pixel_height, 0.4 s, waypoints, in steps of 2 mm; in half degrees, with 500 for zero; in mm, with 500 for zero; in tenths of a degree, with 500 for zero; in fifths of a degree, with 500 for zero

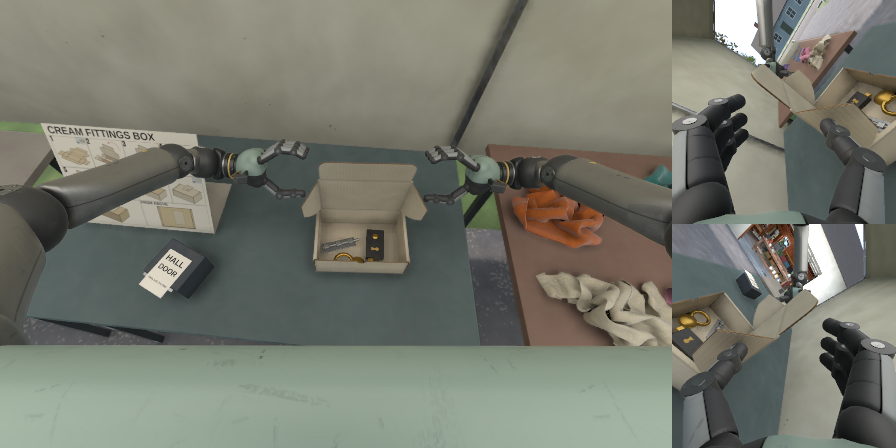R 228 559 445, -100 6 -2, -6 -88 48, 86, tips 0 -53 145, 23 51 147, 0 51 147, -23 51 147. L -86 559 459, 99 7 -9, -10 87 -48, 85, tips 0 52 145, 23 -51 146, 0 -51 147, -23 -51 147. Base. Head 0 60. Camera 1613, 0 87 50, 100 0 0

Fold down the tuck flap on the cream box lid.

R414175525487496479497t500501500i500499500m500499500r500501500 L315172525489503523497t500499500i500501500m500501500r500501500 B500500500
